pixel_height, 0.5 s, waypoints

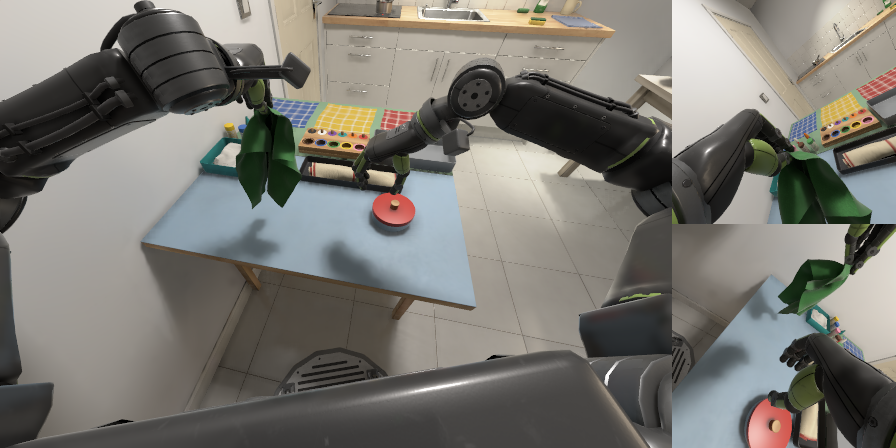R 92 325 357, 1 100 0, -96 1 28, 48, tips 15 15 125, 21 78 125, 4 79 125, -12 78 122, -28 81 109. L -131 189 429, -1 86 50, 1 50 -86, 0, tips 12 -40 124, 21 -50 125, 2 -50 125, -13 -47 121, -28 -49 109. Base. Camera 518, 0 79 62, 100 0 0

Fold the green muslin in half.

R378184189499500500501i500500500m500501500r500500500l500500500 L267103325499500500500t508462479i497522489m502510495r500500501l500499500 B503498498
